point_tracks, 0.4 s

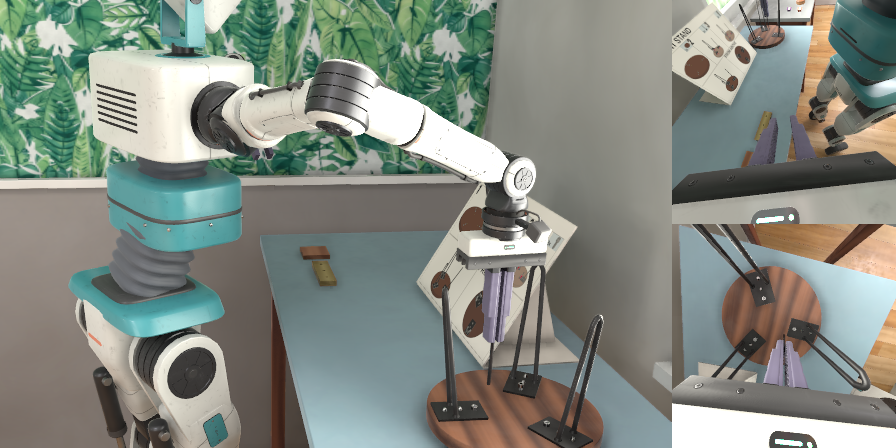R 250 172 1218, -3 96 29, -97 4 -24, 4. L -177 -171 1849, 32 87 -39, -88 11 -47, 24. Base. Camera 666, 3 -96 -29
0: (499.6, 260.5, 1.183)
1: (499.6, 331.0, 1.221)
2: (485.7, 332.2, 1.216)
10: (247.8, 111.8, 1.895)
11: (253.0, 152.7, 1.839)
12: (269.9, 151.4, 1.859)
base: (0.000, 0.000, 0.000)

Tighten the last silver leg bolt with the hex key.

0: (526.3, 256.4, 1.222)
1: (523.2, 324.5, 1.262)
2: (514.0, 326.8, 1.251)
10: (247.9, 111.8, 1.895)
11: (253.1, 152.8, 1.839)
12: (269.9, 151.5, 1.859)
